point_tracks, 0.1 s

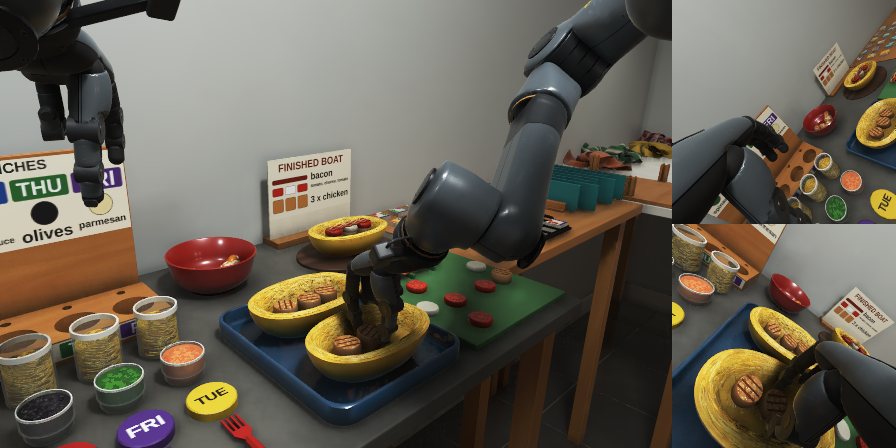R 48 133 660, -2 94 33, -54 -29 79, 18, tips 17 22 124, 25 67 125, 6 45 64, -14 43 56. L -215 -51 453, -6 88 46, 29 46 -84, 75, tips 17 -1 124, 28 -93 125, 6 -92 125, -13 -40 66. Base. Camera 392, 1 -95 -31
0: (375.2, 239.0, 0.620)
1: (379.8, 330.3, 0.645)
2: (362.9, 317.5, 0.675)
3: (0.017, 0.022, 0.124)
4: (0.025, 0.067, 0.125)
5: (0.006, 0.045, 0.064)
6: (-0.014, 0.043, 0.056)
10: (73.5, 24.8, 0.397)
11: (90.5, 187.4, 0.413)
12: (102.6, 148.8, 0.493)
13: (0.017, -0.001, 0.124)
14: (0.028, -0.093, 0.125)
15: (0.006, -0.092, 0.125)
16: (-0.013, -0.040, 0.066)
base: (0.000, 0.000, 0.000)

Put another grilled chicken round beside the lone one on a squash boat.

0: (374.4, 241.2, 0.622)
1: (376.4, 329.9, 0.652)
2: (365.9, 322.0, 0.670)
3: (0.017, 0.024, 0.124)
4: (0.025, 0.065, 0.125)
6: (-0.013, 0.043, 0.056)
10: (73.5, 24.7, 0.397)
11: (90.5, 187.4, 0.413)
12: (102.6, 148.9, 0.493)
16: (-0.013, -0.040, 0.067)
